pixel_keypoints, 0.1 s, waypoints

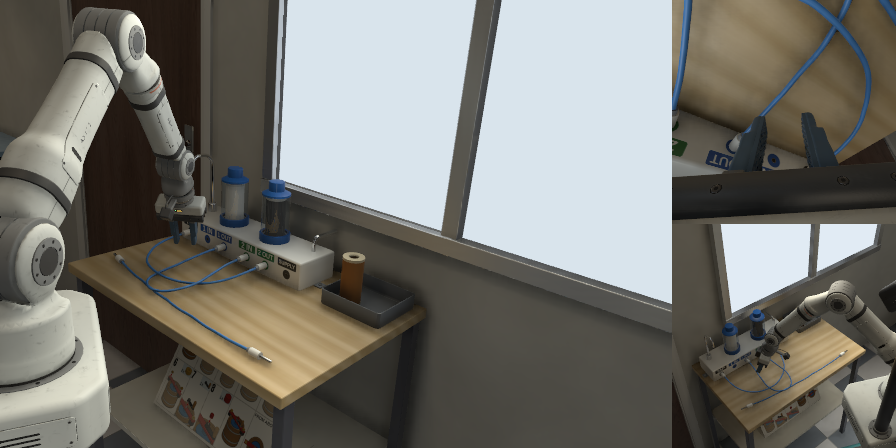R -379 37 1413, -7 78 63, -100 -7 -2, 32. Camera 616, 8 -94 -33

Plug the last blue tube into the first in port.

R313461494323517499301520484
